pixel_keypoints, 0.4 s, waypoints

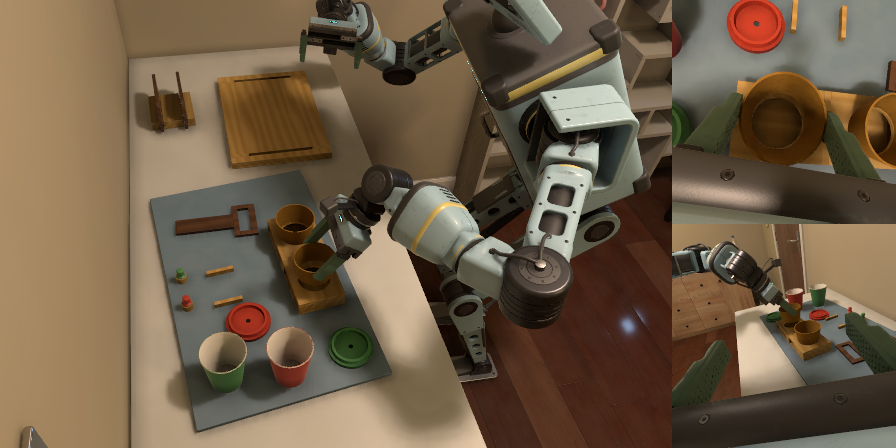R -13 -368 1354, -5 77 -63, -99 -11 -6, 110. L -39 64 1167, -62 63 46, -23 -72 66, 76. Base. Camera 1006, 5 -68 -73

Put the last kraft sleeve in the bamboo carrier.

L517493505474526503483579506 B500499500
